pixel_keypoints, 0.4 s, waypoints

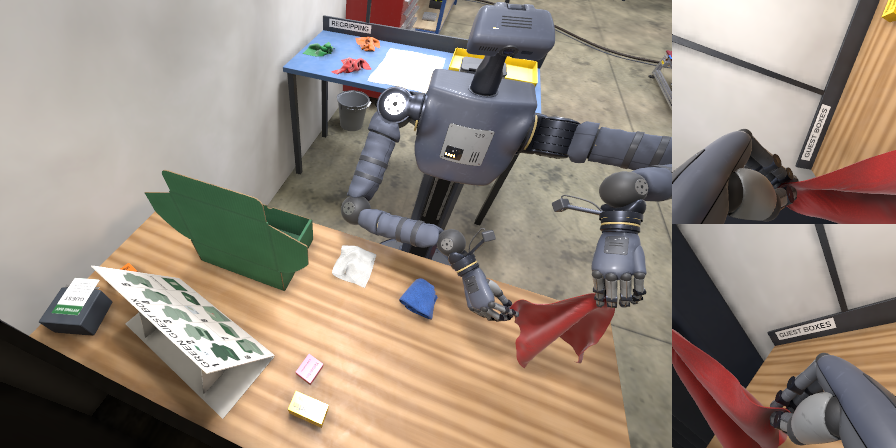R 438 219 831, 83 54 15, -32 68 -66, 0, tips 15 40 125, 22 51 126, 4 48 126, -13 47 122, -28 49 109. L 541 152 669, 26 90 35, 63 -43 64, 0, tips 15 -42 124, 22 -52 126, 4 -48 126, -13 -47 121, -28 -49 109. Base. Camera 962, 2 -65 -76

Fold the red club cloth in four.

R638576487670610497670620497t501515495i498490496m501495497r500500500l500500500 L787537495772603520771613520t502486495i498510496m500504498r500500500l500499500 B500500500
